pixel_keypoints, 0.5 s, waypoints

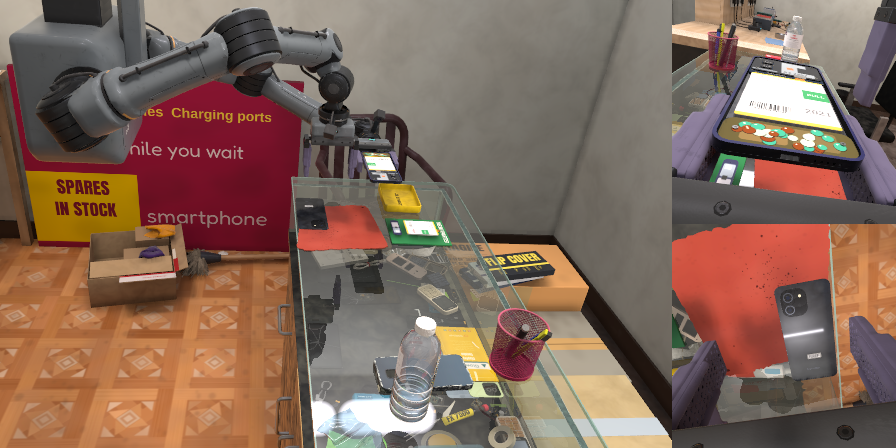R -17 -125 1422, -9 86 50, -99 -2 -14, 94. L 103 -144 1509, 11 51 -86, -99 -3 -14, 79. Base. Camera 1723, 9 -86 -50

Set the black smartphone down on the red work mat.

R532344493549419493502416493 L520409482508438481543441480 B500500500
